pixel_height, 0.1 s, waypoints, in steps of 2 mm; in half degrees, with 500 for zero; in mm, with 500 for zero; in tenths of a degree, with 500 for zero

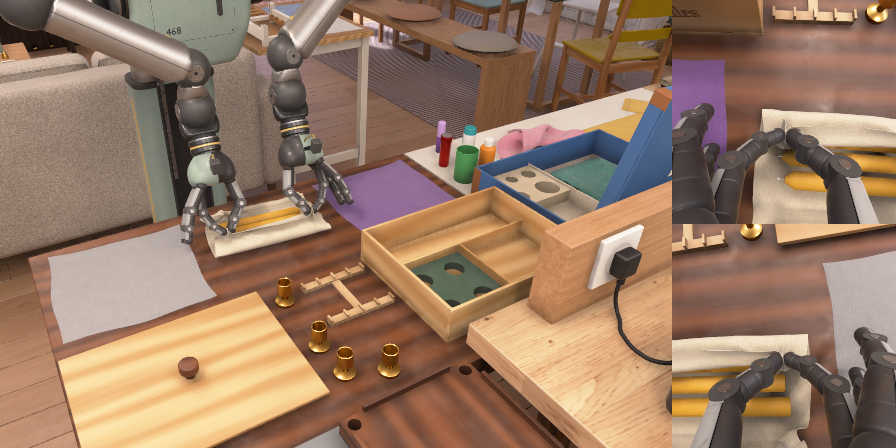R -216 656 986, 23 87 -45, -90 1 -44, 0, tips 0 -10 146, 23 78 145, 0 6 147, -23 78 145. L -50 655 1063, 20 87 -46, -90 -1 -43, 0, tips 0 11 145, 23 -77 145, 0 -6 147, -23 -77 145. Base. Camera 1505, 0 55 84, 100 0 0

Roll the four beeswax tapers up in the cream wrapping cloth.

R223225424493500497501t500516493i500500500m500479489r500501500 L309204424493500497500t500485493i500499500m500520489r500500500 B500500500
